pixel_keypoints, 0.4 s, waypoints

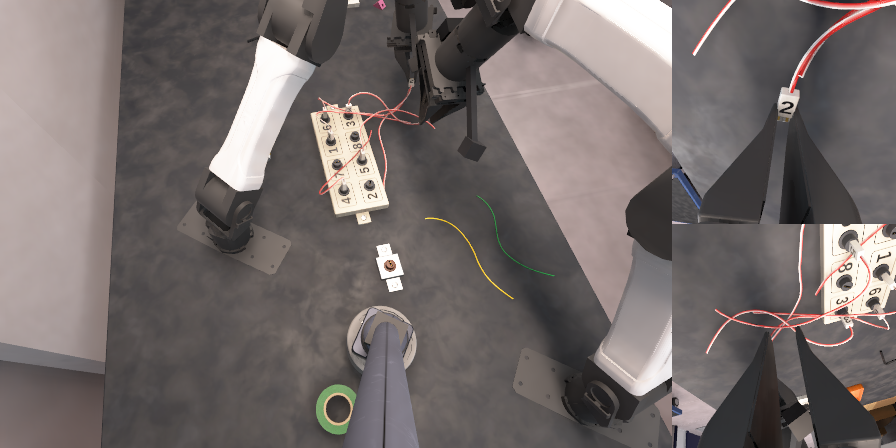R 147 -168 588, -23 12 97, -96 15 -25, 17. L 154 -299 751, 22 40 89, -96 -6 26, 10. Camera 593, 0 -44 -90

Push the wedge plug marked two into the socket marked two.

R612292498593341500570329509 L560209476570305441580299449
